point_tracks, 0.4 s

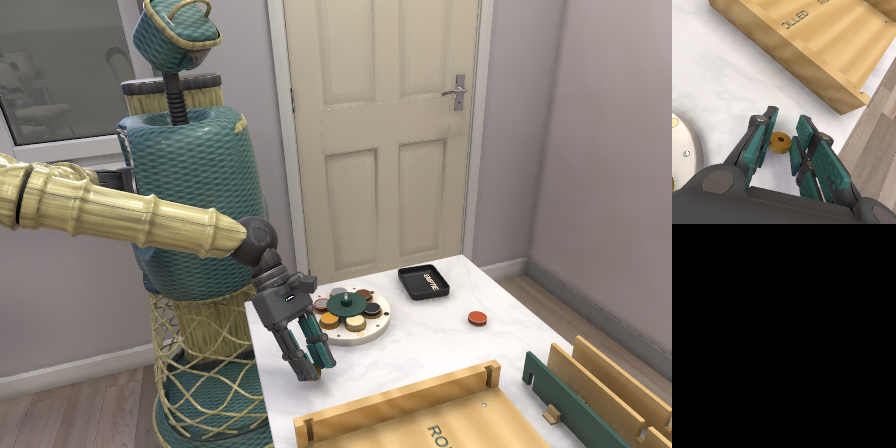R -38 235 740, 45 89 -5, -71 33 -62, 27. Camera 574, -6 -90 -43
0: (280.5, 298.7, 0.746)
1: (322.8, 355.5, 0.755)
2: (301.9, 370.3, 0.726)

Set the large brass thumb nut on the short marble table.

0: (270.4, 305.0, 0.779)
1: (318.7, 355.7, 0.758)
2: (300.6, 368.6, 0.733)
